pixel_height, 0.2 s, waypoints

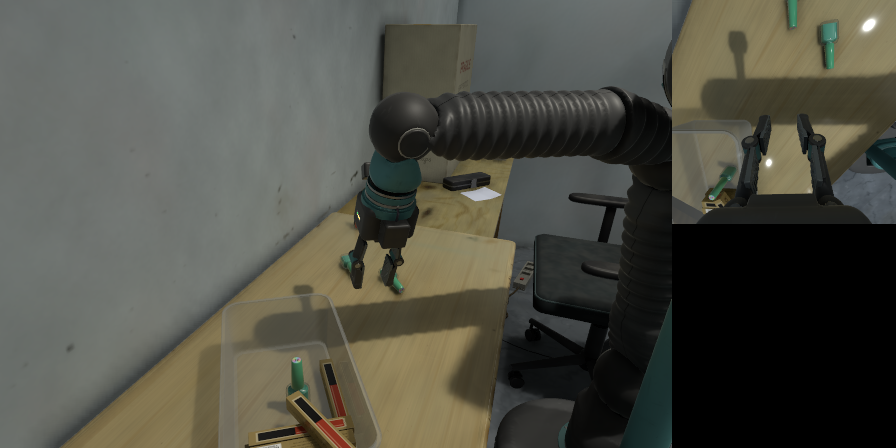R 53 330 568, -10 96 25, 97 5 22, 34. Camera 424, 0 40 92, 100 0 0

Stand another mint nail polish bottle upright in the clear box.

R381269086519497504500
